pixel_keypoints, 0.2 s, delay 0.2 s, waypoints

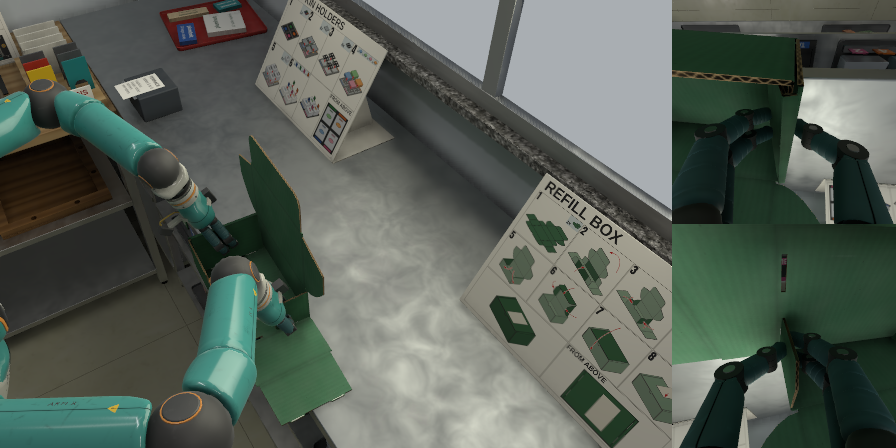R -95 173 1097, 25 38 89, -55 -70 45, 0, tips 0 -4 143, 12 11 147, -12 9 147. L -230 30 1219, 36 55 76, -48 -59 65, 18, tips 0 15 143, 12 -21 145, -12 -19 145. Base. Camera 948, 0 -70 -72

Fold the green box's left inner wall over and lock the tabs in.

R427615505451648504446635504t500514493i500485493m500484493 L358470500387515496391523505t500490497i500509498m500510498 B500500500
